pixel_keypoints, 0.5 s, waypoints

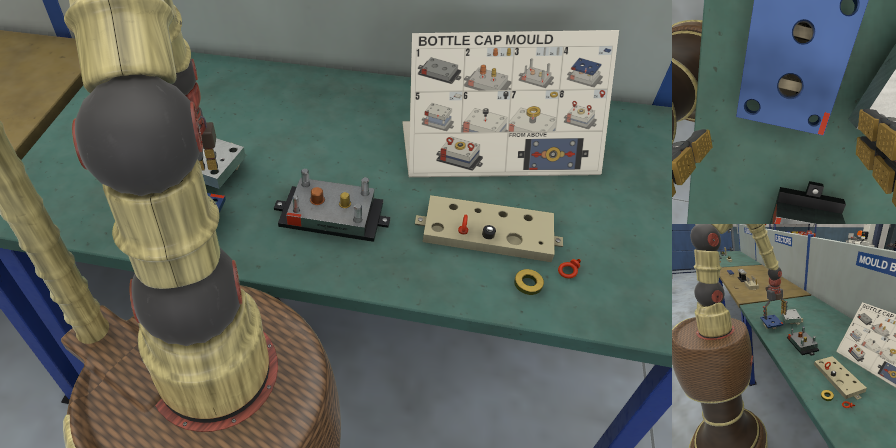R -259 -58 1205, 3 67 74, -5 -74 67, 132. Base. Camera 1807, -2 -67 -75

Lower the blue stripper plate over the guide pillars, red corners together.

R326399522325508523353428519 B501500500
